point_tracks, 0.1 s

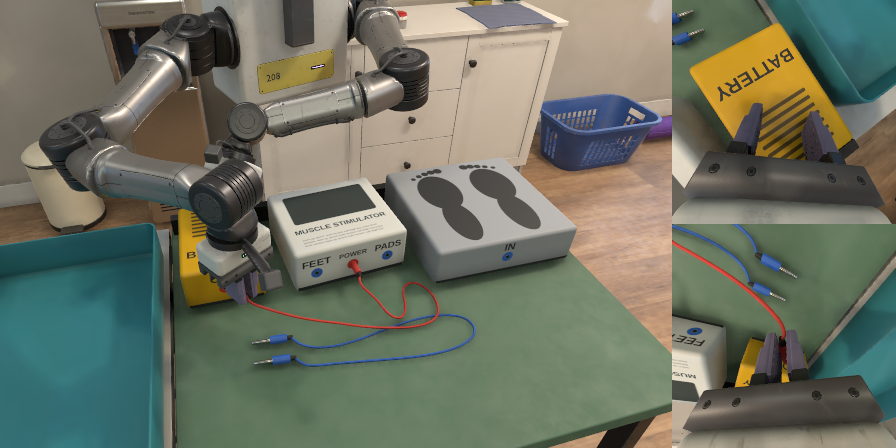R -144 98 753, 0 79 61, -67 45 -59, 10. L -216 -20 919, -30 95 -2, -90 -27 35, 50. Base. Camera 657, 0 -79 -61
0: (230.6, 225.2, 0.680)
1: (248.1, 282.6, 0.761)
2: (232.4, 293.0, 0.744)
10: (237.9, 150.9, 0.921)
11: (203.2, 207.5, 0.931)
12: (234.0, 217.4, 0.906)
base: (0.000, 0.000, 0.000)

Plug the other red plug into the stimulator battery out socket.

0: (225.7, 230.4, 0.711)
1: (241.3, 287.4, 0.788)
2: (229.4, 291.9, 0.780)
10: (238.4, 155.0, 0.926)
11: (203.8, 211.2, 0.936)
12: (234.5, 221.2, 0.911)
